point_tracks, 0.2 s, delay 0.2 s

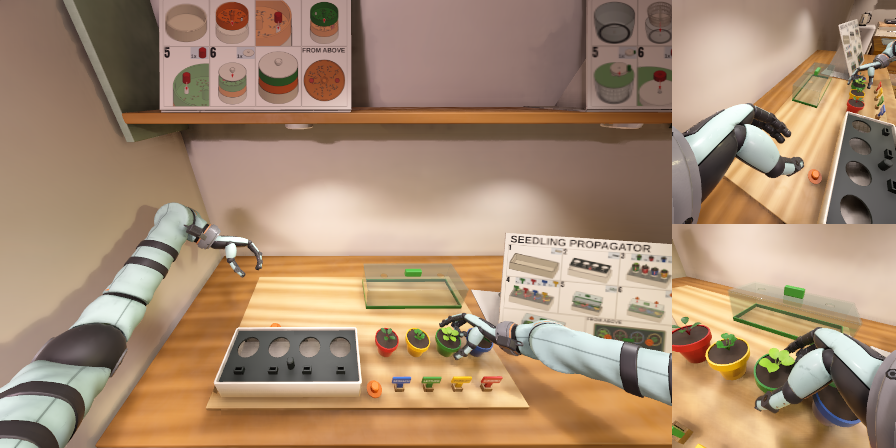R 287 289 564, -62 68 39, -1 -50 86, 48, tips 13 -2 104, 13 81 106, 5 36 63. L -223 118 585, 44 90 -3, -64 29 -71, 32, tips 12 -17 104, 18 -61 105, 4 -62 105. Base. Camera 597, 0 -86 -51
0: (491.6, 312.6, 0.516)
1: (455.5, 351.2, 0.534)
2: (443.4, 325.5, 0.593)
3: (0.013, -0.002, 0.104)
4: (0.013, 0.081, 0.106)
5: (0.005, 0.036, 0.063)
10: (229.7, 226.9, 0.589)
11: (240.0, 272.6, 0.566)
12: (258.2, 263.9, 0.603)
13: (0.012, -0.017, 0.104)
14: (0.018, -0.061, 0.105)
15: (0.004, -0.062, 0.105)
base: (0.000, 0.000, 0.000)

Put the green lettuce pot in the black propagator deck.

0: (490.6, 312.4, 0.518)
1: (454.1, 349.5, 0.538)
2: (443.2, 326.5, 0.591)
3: (0.013, 0.003, 0.104)
4: (0.013, 0.077, 0.106)
10: (229.5, 226.9, 0.588)
11: (239.9, 272.6, 0.566)
12: (258.2, 263.9, 0.603)
